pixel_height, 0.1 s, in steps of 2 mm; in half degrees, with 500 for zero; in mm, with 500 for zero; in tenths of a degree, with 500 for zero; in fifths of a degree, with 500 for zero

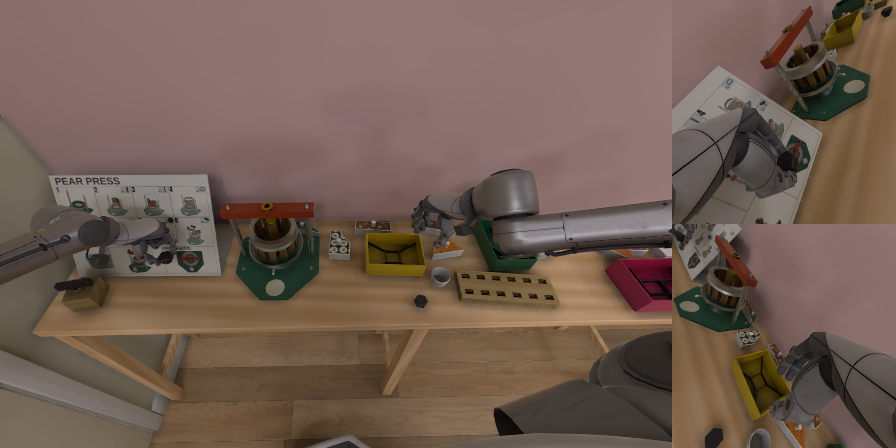R 220 541 448, 0 100 -1, -52 0 85, 39, tips 14 23 134, 25 78 136, 7 78 135, -11 79 131. L -446 632 451, -1 100 0, -62 -1 -78, 13, tips 15 -30 134, 16 -71 135, 7 -48 68, -11 -45 61. Base. Head -15 48. Camera 1598, 0 75 67, 100 0 0

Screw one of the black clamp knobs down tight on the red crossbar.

R427234528500500500501t500500500i500500500m500501500r500500500 L170248493500480500487t502472491i505527490m500500499r500499500 B500500500 E501500
